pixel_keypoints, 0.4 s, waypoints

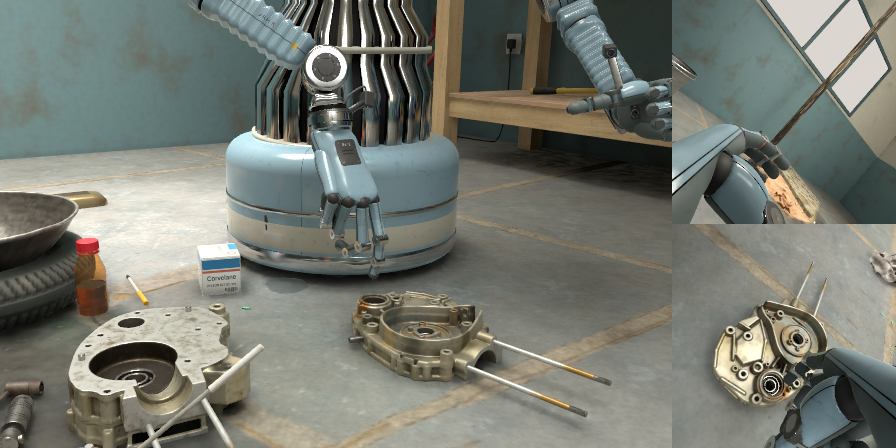R 10 15 1031, -32 68 66, 45 72 -52, 66, tips 20 54 131, 26 170 120, 7 103 128, -9 63 72, -21 61 63. L 353 -152 852, -92 19 -34, -37 -9 93, 108, tips 16 -23 126, 25 -155 127, 7 -155 127, -11 -156 122, -28 -156 103. Camera 418, 1 -97 -26

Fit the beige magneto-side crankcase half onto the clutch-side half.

R540422492504486491528541487t496490497i500467507m500501500r500500499l501500500 L846303500
